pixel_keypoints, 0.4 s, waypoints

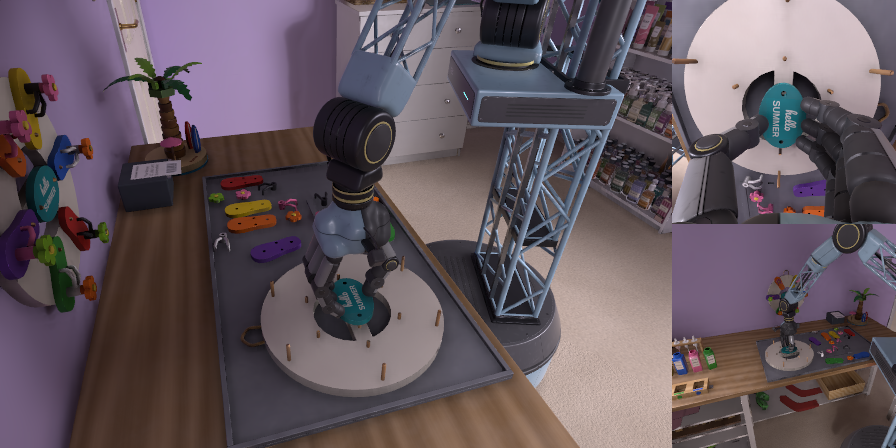R 24 109 730, 0 82 57, -96 16 -23, 44, tips 0 -33 176, 30 30 178, 0 34 177, -30 29 178. Camera 579, 1 -82 -57

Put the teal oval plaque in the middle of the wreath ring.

R515515506527596503499604508t500512497i500493498m500498500r500493498
